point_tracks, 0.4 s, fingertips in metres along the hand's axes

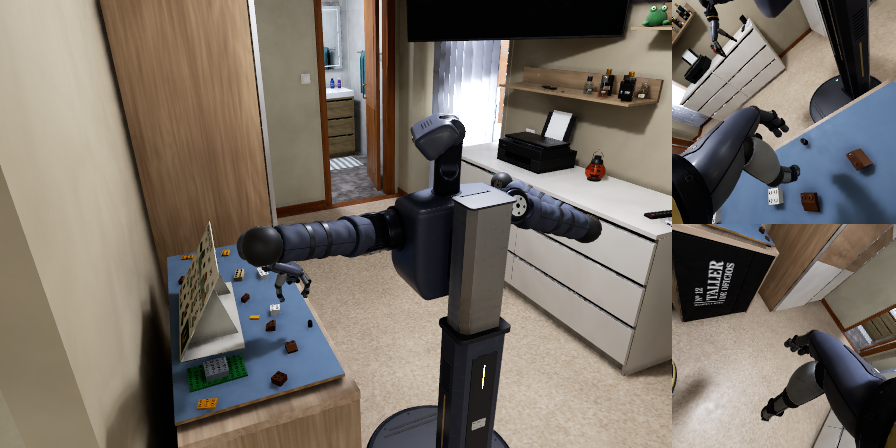R 509 11 1776, 4 92 40, -77 -22 59, 96, tips 15 -12 123, 21 106 124, 4 106 125, -13 107 122, -28 104 102. L -133 222 1432, 5 91 40, -93 19 -32, 56, tips 15 -12 124, 24 -83 125, 7 -82 125, -10 -40 66, -21 -39 59. Base. Camera 1681, -5 -91 -40
0: (469.5, 196.6, 1.728)
1: (481.8, 229.4, 1.742)
2: (453.3, 222.5, 1.811)
3 thumb: (0.015, -0.012, 0.123)
4 index: (0.021, 0.106, 0.124)
5 middle: (0.004, 0.106, 0.125)
6 ring: (-0.013, 0.107, 0.122)
7 little: (-0.028, 0.104, 0.102)
10: (288.7, 260.5, 1.383)
11: (280.5, 297.6, 1.420)
12: (303.8, 291.7, 1.444)
13 thumb: (0.015, -0.012, 0.124)
14 index: (0.024, -0.083, 0.125)
15 middle: (0.007, -0.082, 0.125)
16 ring: (-0.010, -0.040, 0.066)
17 little: (-0.021, -0.039, 0.059)
base: (0.000, 0.000, 0.000)

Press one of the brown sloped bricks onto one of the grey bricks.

0: (469.5, 196.6, 1.728)
1: (481.8, 229.3, 1.742)
2: (453.3, 222.5, 1.811)
10: (303.4, 268.9, 1.370)
11: (294.7, 306.1, 1.406)
12: (318.1, 300.0, 1.430)
15 middle: (0.006, -0.081, 0.126)
